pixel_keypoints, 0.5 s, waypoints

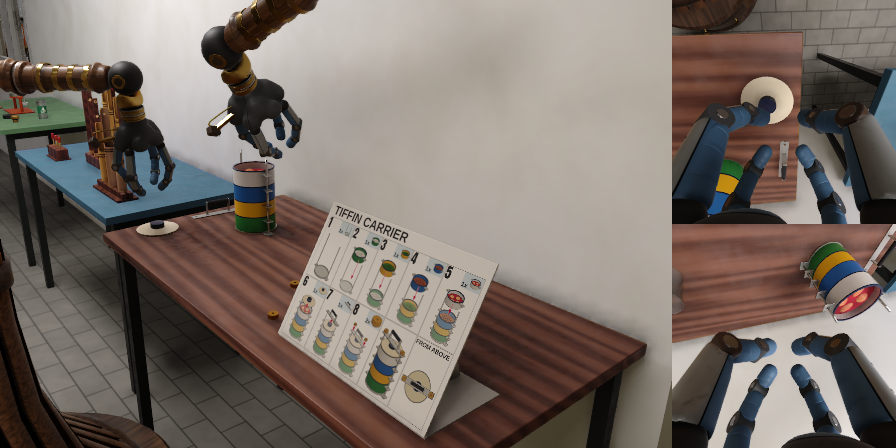R -132 -186 1418, 31 55 77, 8 -82 56, 34, tips 0 -27 179, 27 0 179, 0 27 179, -27 0 179. L -501 -106 1642, 5 89 45, -99 -2 15, 56, tips 0 38 179, 38 0 179, 0 -38 179, -37 0 179. Base. Camera 581, 0 -94 -34

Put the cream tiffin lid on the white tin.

R457334432484409422486380431t500500500i501500500m500500500r500500500 L315390504305456495334457496t500500500i500500500m500500500r500500500 B500500500
